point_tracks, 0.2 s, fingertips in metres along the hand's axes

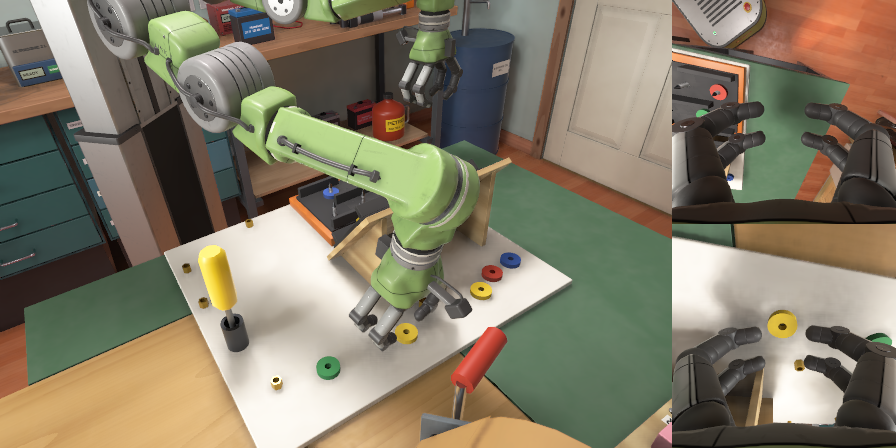R 85 140 661, -6 71 71, -75 43 -50, 43, tips 18 -29 131, 18 30 130, -18 30 130, -18 -30 131. L 201 -260 984, 7 81 58, 75 -43 50, 39, tips 18 28 131, 18 -28 131, -18 -28 131, -18 28 131. Base. Camera 529, -7 -81 -59
0: (409.0, 267.0, 0.576)
1: (408.8, 308.9, 0.676)
2: (378.7, 332.6, 0.645)
3 thumb: (0.018, -0.029, 0.131)
4 index: (0.018, 0.030, 0.130)
5 middle: (-0.018, 0.030, 0.130)
6 ring: (-0.018, -0.030, 0.131)
10: (432.1, 42.8, 0.914)
11: (438.2, 97.0, 0.999)
12: (420.3, 105.3, 0.969)
13 thumb: (0.018, 0.028, 0.131)
14 index: (0.018, -0.028, 0.131)
15 middle: (-0.018, -0.028, 0.131)
16 ring: (-0.018, 0.028, 0.131)
base: (0.000, 0.000, 0.000)

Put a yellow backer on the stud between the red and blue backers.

0: (408.6, 272.0, 0.582)
1: (403.8, 316.4, 0.677)
2: (383.5, 332.5, 0.656)
3 thumb: (0.018, -0.015, 0.131)
4 index: (0.018, 0.019, 0.130)
5 middle: (-0.018, 0.019, 0.130)
6 ring: (-0.018, -0.019, 0.131)
10: (432.1, 42.7, 0.914)
11: (438.2, 97.0, 0.999)
12: (420.3, 105.3, 0.969)
15 middle: (-0.018, -0.029, 0.131)
16 ring: (-0.018, 0.029, 0.131)
